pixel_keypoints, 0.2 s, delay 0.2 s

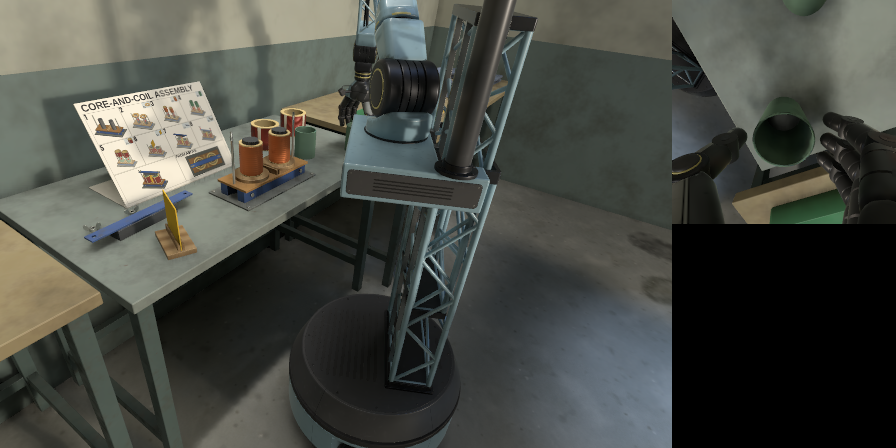R 84 -397 1610, -8 84 53, -52 -49 70, 99, tips 0 -62 176, 30 59 178, 0 60 178, -30 60 178. Base. Camera 1394, 8 -85 -53

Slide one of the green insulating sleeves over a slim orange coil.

R523309502528361503512347502t500500500i500500500m500500500r500500500 B500500500
